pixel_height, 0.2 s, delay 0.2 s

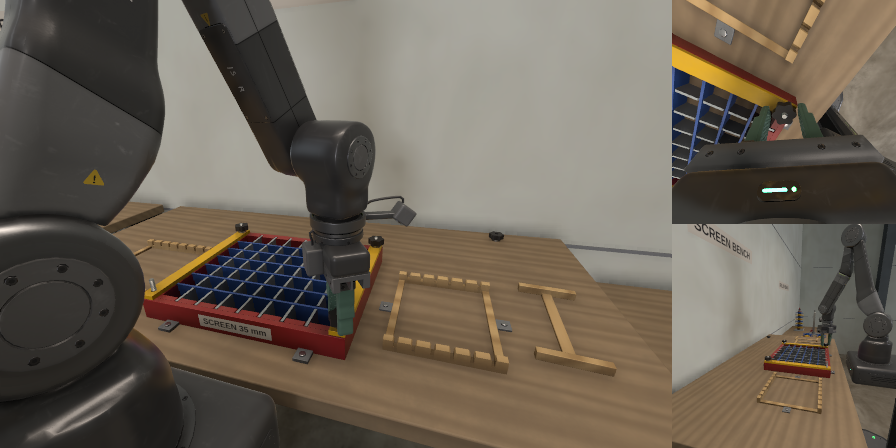R -1 282 375, 0 100 0, 27 0 -96, 39. Base. Camera 345, -1 36 93, 100 2 0

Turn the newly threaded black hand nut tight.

R340314062500482500461 B500500500
